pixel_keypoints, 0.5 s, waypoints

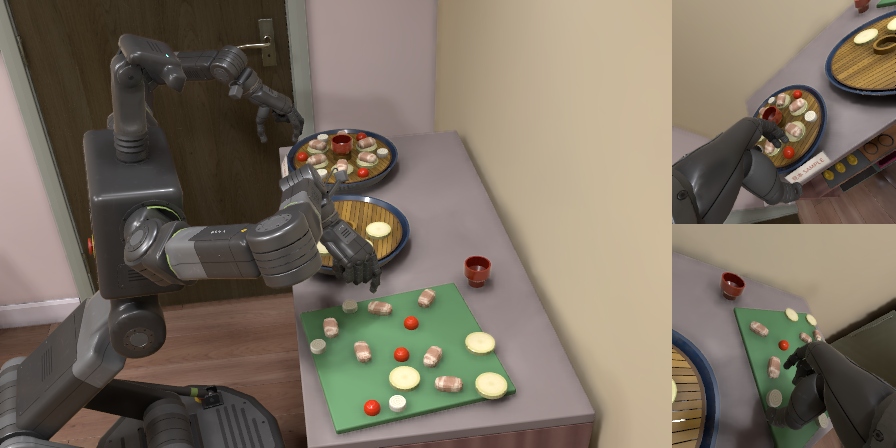R 41 111 1540, 5 81 59, 82 30 -49, 43, tips 15 7 124, 15 86 125, 6 44 74, -10 41 66, -22 39 59. L -142 -219 1950, 5 82 58, -100 7 -2, 62, tips 15 -8 124, 24 -85 126, 6 -86 126, -10 -40 66, -22 -39 60. Base. Camera 1063, -5 -81 -58

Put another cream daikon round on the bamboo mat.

R558601394542666401575688397t500500500i500500500m500500500r500500500l500500500 L439304499425370499460367499t500501500i500500500m500500500r500500500l500500500
